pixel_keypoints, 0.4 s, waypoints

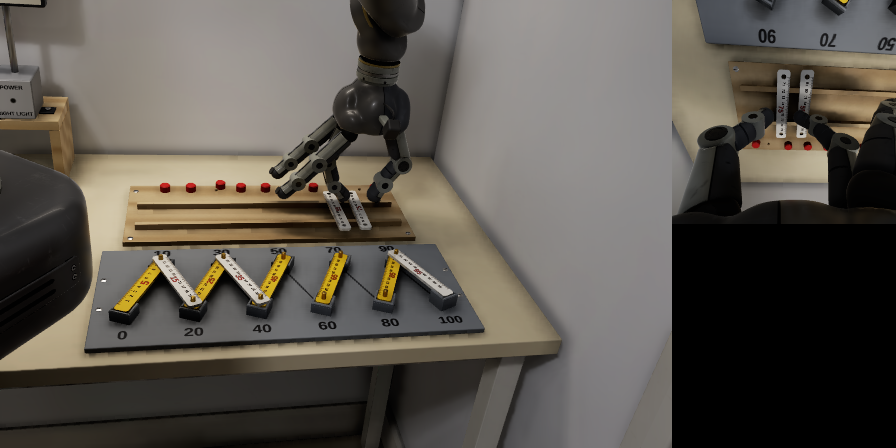R 36 -55 1036, -12 86 50, -97 -1 -23, 26, tips 0 -26 176, 30 122 159, 0 23 178, -30 124 157. Camera 520, 10 -86 -50

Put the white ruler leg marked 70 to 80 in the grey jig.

R537342504538449503513449504t500502501i500503497m500498500r500501499
